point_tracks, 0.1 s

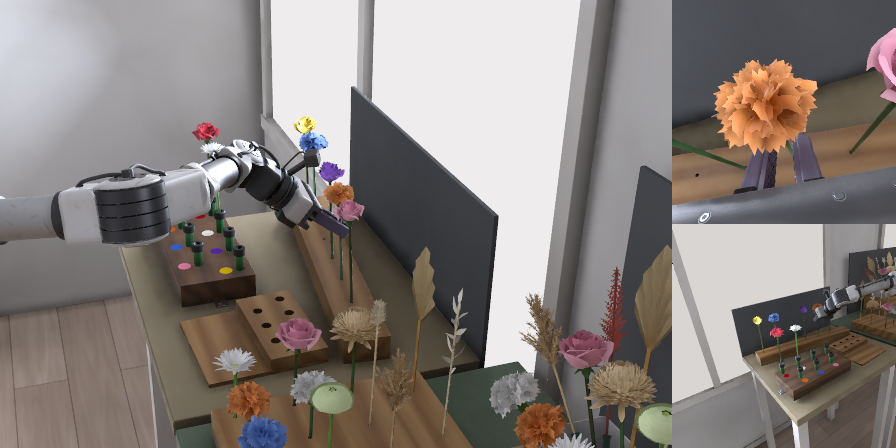R 7 6 1713, 76 48 44, 24 42 -88, 16. Camera 927, 1 -89 -45
0: (286.2, 193.1, 1.660)
1: (336.3, 222.1, 1.728)
2: (341.2, 230.6, 1.697)

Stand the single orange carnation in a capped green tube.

0: (286.0, 193.2, 1.660)
1: (336.8, 223.3, 1.724)
2: (340.4, 229.5, 1.701)
